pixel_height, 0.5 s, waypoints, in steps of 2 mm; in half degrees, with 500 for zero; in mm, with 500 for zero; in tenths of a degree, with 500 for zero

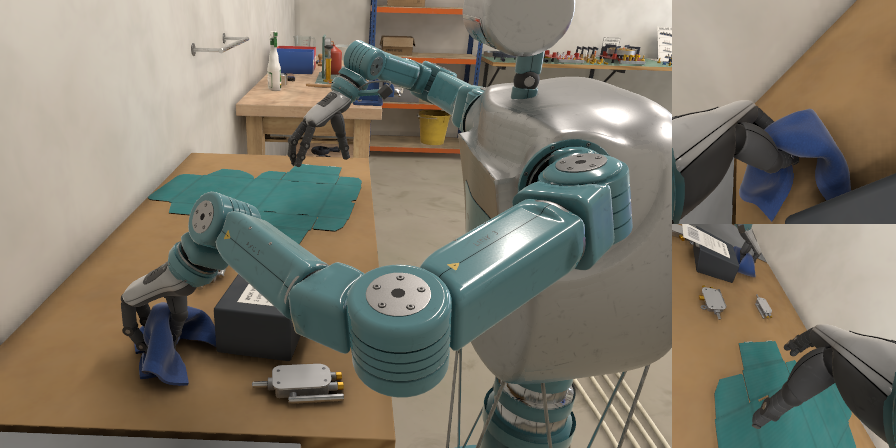R -22 328 1115, -1 100 0, -87 -1 -49, 96, tips 15 -12 123, 21 106 124, 4 106 125. L -238 462 634, -2 100 0, 100 2 -2, 3, tips 15 -33 125, 21 -51 126, 6 -52 125. Base. Camera 1331, 1 40 92, 100 -2 0

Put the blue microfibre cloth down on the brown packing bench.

R321156502500501500500 L118320448500500500497t504465483i498523488m499512493 B500500500
